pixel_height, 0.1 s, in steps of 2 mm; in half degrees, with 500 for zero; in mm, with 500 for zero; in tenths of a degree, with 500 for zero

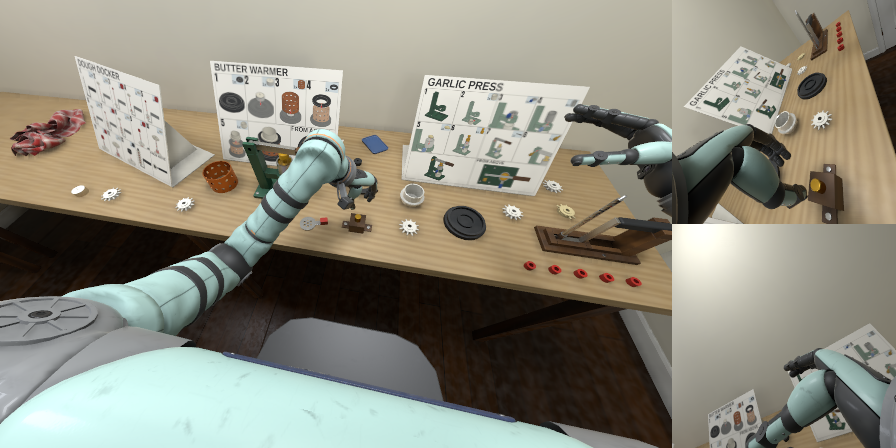R 329 187 269, -90 10 43, 42 -11 90, 81, tips 13 -10 103, 18 89 104, 3 90 105. L 59 438 361, 0 100 0, -83 0 -56, 36, tips 12 -15 105, 17 -63 106, 3 -64 105. Base. Camera 1457, -1 83 56, 100 1 0

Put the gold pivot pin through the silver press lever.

R580134635500500500500 L360202507500500500499t500499500i500501500m500501500 B500500500
